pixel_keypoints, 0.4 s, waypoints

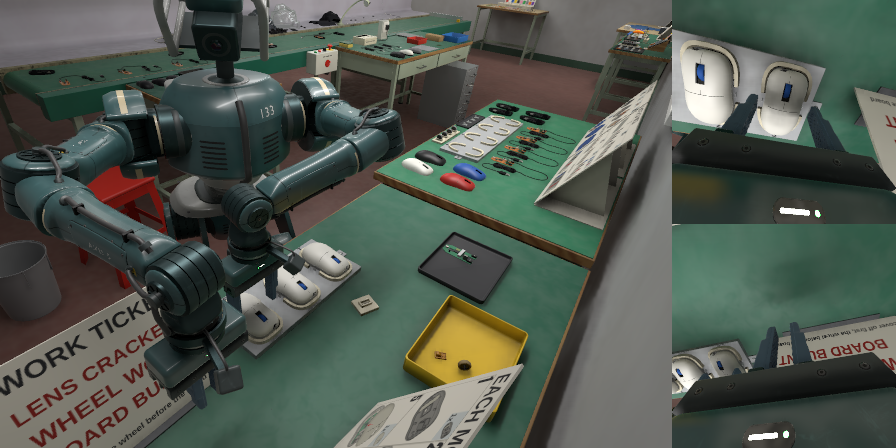R -172 224 527, -8 81 58, -62 41 -67, 18. L -149 146 715, -7 82 57, -62 42 -66, 70. Base. Camera 601, 7 -82 -57

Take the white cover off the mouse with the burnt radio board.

R361661500 L415558520400652519436611518 B500500500
